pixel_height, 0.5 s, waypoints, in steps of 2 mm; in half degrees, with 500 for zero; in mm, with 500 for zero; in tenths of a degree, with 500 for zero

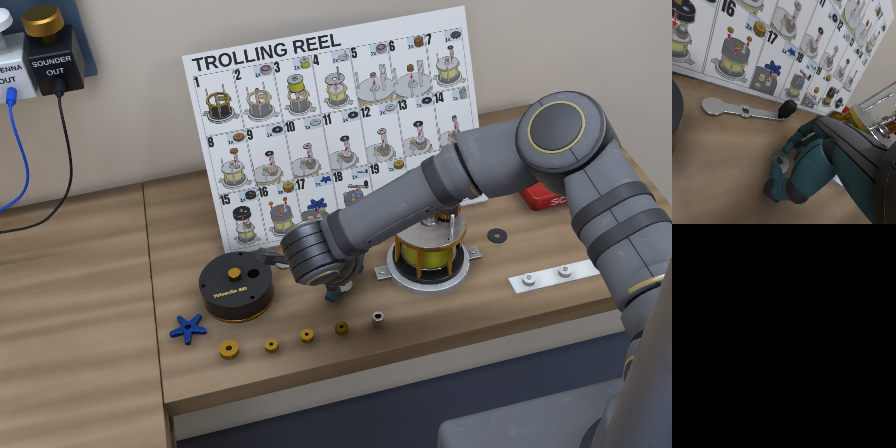R -36 838 717, -8 100 5, 51 0 86, 13, tips 15 20 91, 14 56 92, 5 37 54. Base. Camera 1658, -4 70 71, 100 6 0

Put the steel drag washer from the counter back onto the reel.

R348259435500500500487t500502498i501495498m500500501 B500500500
